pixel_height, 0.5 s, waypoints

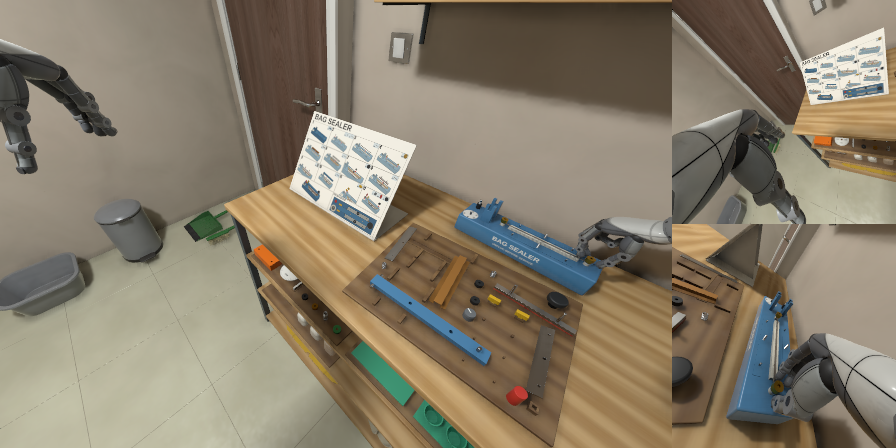R 634 483 441, 0 100 5, -37 -4 93, 22, tips 15 32 135, 25 72 136, 7 69 135, -11 43 71. L -374 152 357, 0 100 0, -6 0 -100, 104, tips 9 10 133, 25 -112 135, 6 -113 135, -11 -113 131. Base. Camera 567, 0 65 76, 100 0 0

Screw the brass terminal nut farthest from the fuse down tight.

R592257084499435501497t500500500i501494499m500500500r500500499 L069143414500500500500 B500500500
